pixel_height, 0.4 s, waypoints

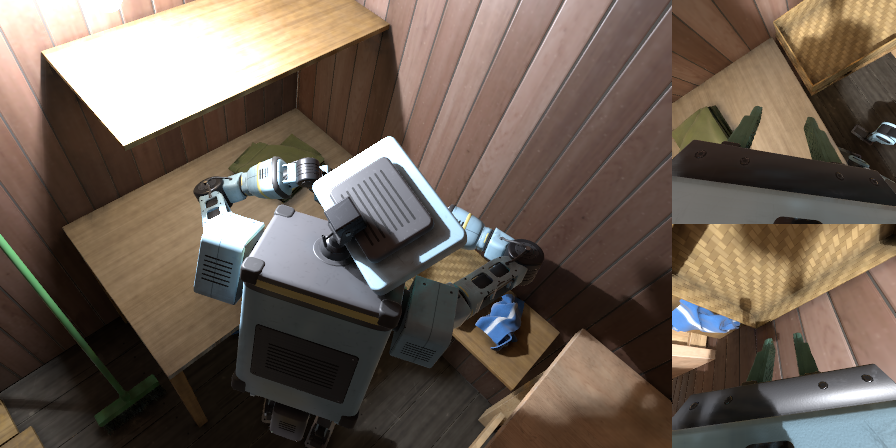R 497 1221 862, 62 75 22, -32 -1 95, 27. L 130 1189 968, 48 82 31, 6 33 -94, 60. Base. Camera 1446, 9 81 58, 99 -11 0

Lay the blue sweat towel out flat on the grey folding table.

R444232225500500500500 L335193258500500500500 B449492373
